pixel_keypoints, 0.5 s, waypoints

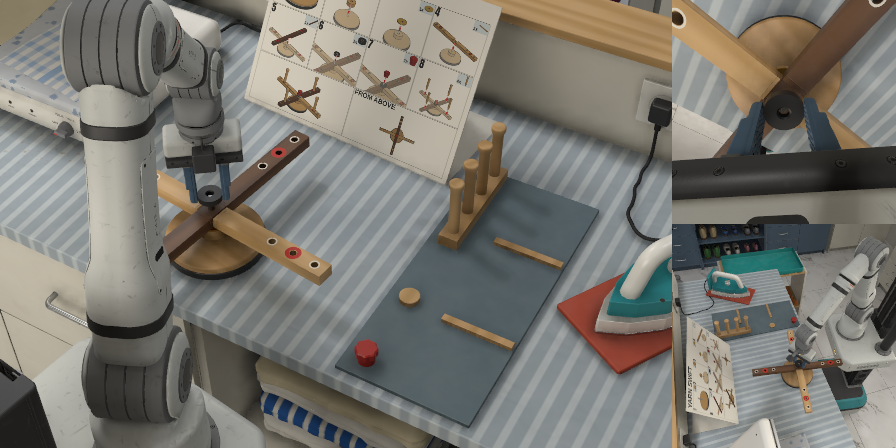R -191 -48 1687, 2 71 70, 99 -10 8, 37. Camera 1261, -2 -71 -70

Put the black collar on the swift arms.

R367377510368467510382466508
